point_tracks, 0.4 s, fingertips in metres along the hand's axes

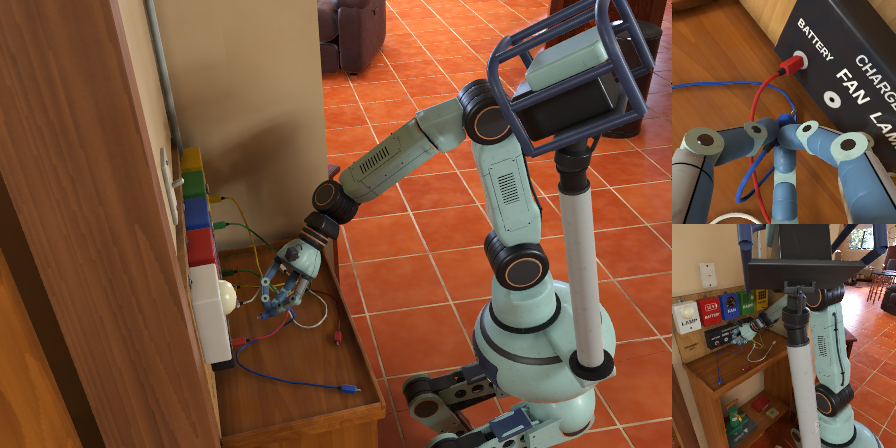R -133 169 1323, -52 85 -6, -66 -36 66, 3, tips 0 -13 146, 3 2 143, -10 7 146. Base. Camera 966, -5 -83 -55
0: (300.9, 255.6, 1.331)
1: (273.2, 308.4, 1.316)
2: (266.4, 303.3, 1.331)
3 thumb: (0.000, -0.013, 0.146)
4 index: (0.003, 0.002, 0.143)
5 middle: (-0.010, 0.007, 0.146)
base: (0.000, 0.000, 0.000)

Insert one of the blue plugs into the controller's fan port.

0: (282.9, 265.9, 1.340)
1: (250.2, 315.5, 1.326)
2: (247.0, 311.6, 1.344)
3 thumb: (-0.002, 0.006, 0.135)
4 index: (0.002, 0.001, 0.143)
5 middle: (0.009, -0.015, 0.127)
